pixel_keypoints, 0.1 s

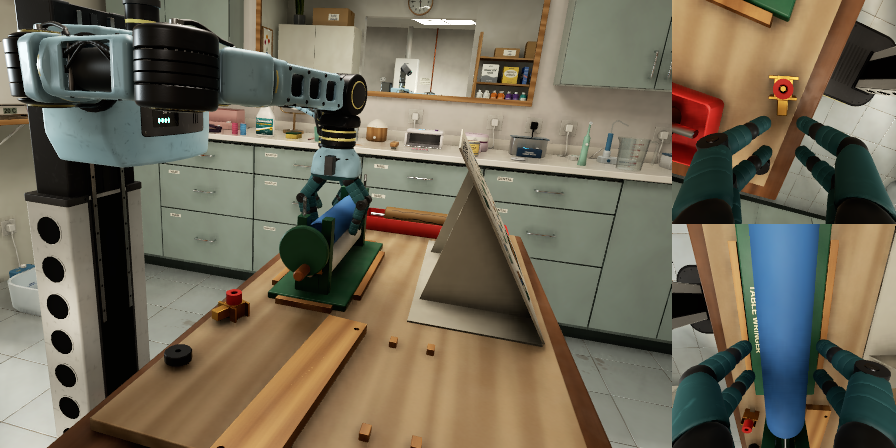R -5 -4 812, -6 96 28, 96 13 -24, 66, tips 18 -41 131, 19 41 131, -19 41 131, -19 -41 131. L -22 -56 1142, -6 98 21, -100 -4 -9, 26, tips 18 21 131, 19 -21 131, -19 -21 131, -19 21 131. Base. Camera 340, 6 -96 -28

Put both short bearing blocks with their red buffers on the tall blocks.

R500388498475484497517494498t500500500i500500500m500500500r500500500 L493394500482465500498466500i500500500m500500500r500500500
